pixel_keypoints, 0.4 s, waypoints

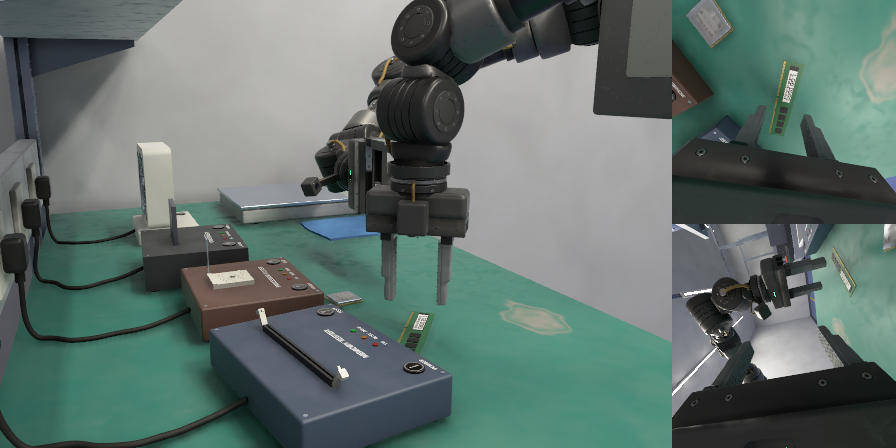R 85 -56 872, 37 21 -90, 0 97 23, 90. L 94 78 716, 1 97 23, 96 6 -28, 50. Camera 294, -1 -97 -23

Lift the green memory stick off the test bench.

R524423500 L580503516607653514549644515
